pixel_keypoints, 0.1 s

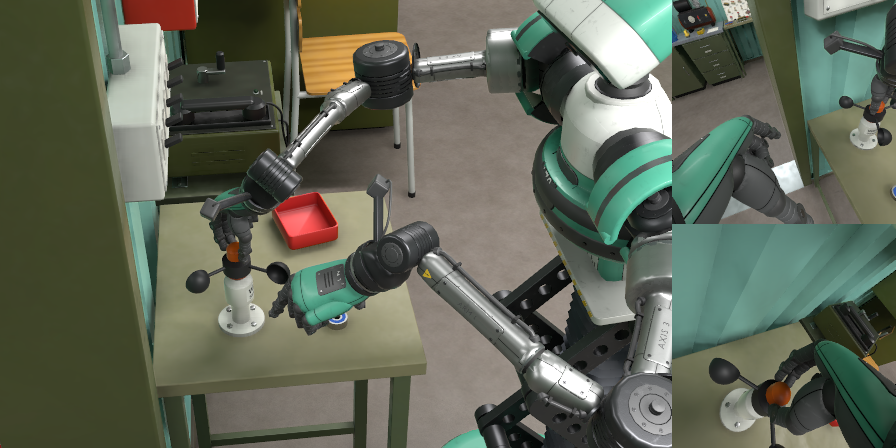R -164 39 1596, 0 79 61, -61 -49 62, 27, tips 15 25 125, 24 68 125, 6 67 126, -10 40 66, -22 39 60. L -26 115 1347, -4 46 89, 99 -10 10, 72, tips 15 12 123, 15 -106 124, 6 -44 74, -10 -40 67, -21 -39 60. Base. Camera 1176, 0 -79 -62

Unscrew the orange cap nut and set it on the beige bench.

R394445500404541504395528497t501512497i499495499m500495498r500500499l501500498 L482567500511618500449627500t500500500i500500500m500500500r500500500l500500500 B500500500
